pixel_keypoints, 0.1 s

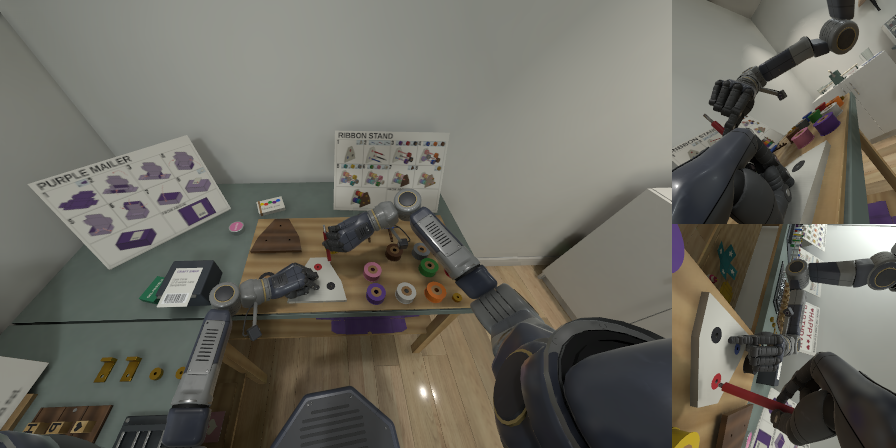R -22 48 639, -74 11 66, -51 54 -66, 0, tips 15 37 124, 16 58 125, 7 45 62, -10 42 56, -22 42 50. L -60 186 660, 60 32 74, -69 67 27, 0, tips 21 -44 80, 17 -48 125, 6 -44 75, -10 -40 66, -23 -38 59. Base. Camera 638, 0 -68 -73

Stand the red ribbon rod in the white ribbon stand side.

R523521519485523487483531486t502515495i503486494m500500500r500500500l500500500 L449586513476598511481592512t500500500i503514494m500500500r500500500l500500500 B500500500
